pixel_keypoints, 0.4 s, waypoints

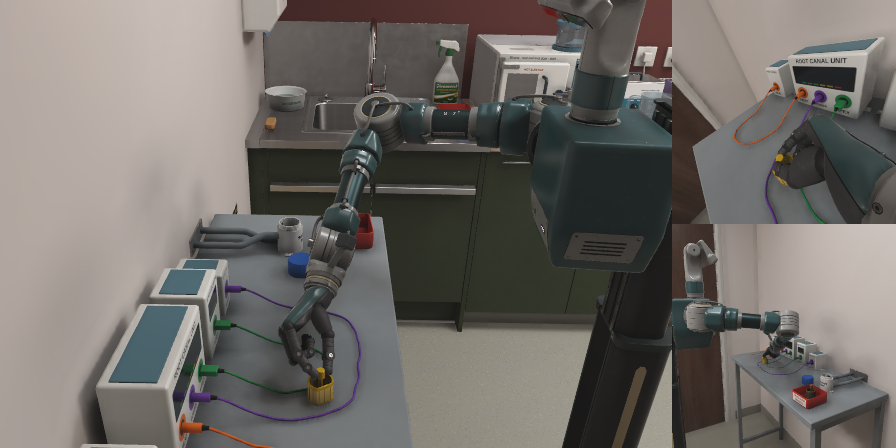R -26 230 928, 35 87 -34, -89 19 -42, 1, tips 15 35 124, 16 58 125, 6 44 72, -10 40 63, -21 40 57. Base. Camera 685, 2 -89 -45

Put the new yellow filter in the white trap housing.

R465570499488674492479676496t501511496i502488496m500500496r500500496l500500497 B500500500
